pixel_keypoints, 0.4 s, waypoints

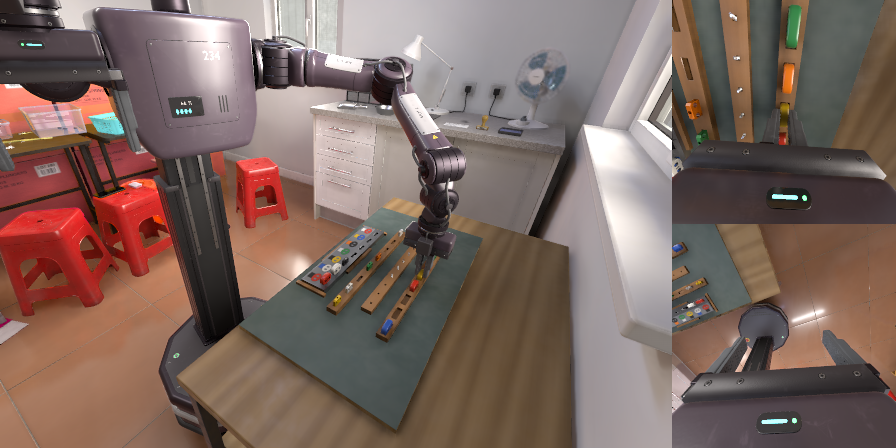R -310 -89 357, -3 86 51, -75 31 -58, 110. L 224 121 783, -3 86 50, 83 30 -46, 11. Base. Camera 536, 3 -86 -50

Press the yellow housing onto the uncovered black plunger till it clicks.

R190207500 L593500488588561492581557486 B500500500
